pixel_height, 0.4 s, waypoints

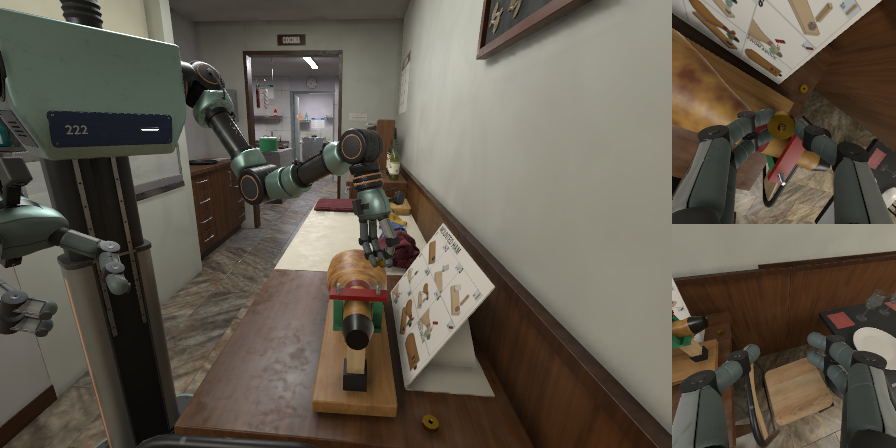R -253 165 277, 79 51 -34, -36 -7 -93, 52, tips 0 -36 145, 12 34 147, -12 34 147. L 101 262 599, 21 95 -21, 40 -28 -87, 19, tips 0 18 145, 12 -19 146, -12 -17 146. Base. Camera 556, 0 30 95, 100 -1 0

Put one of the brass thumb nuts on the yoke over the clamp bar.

R080294391500500500501t500500500i500500500m500500500 L381258310512492514485t500485494i500513496m500512496 B500500500
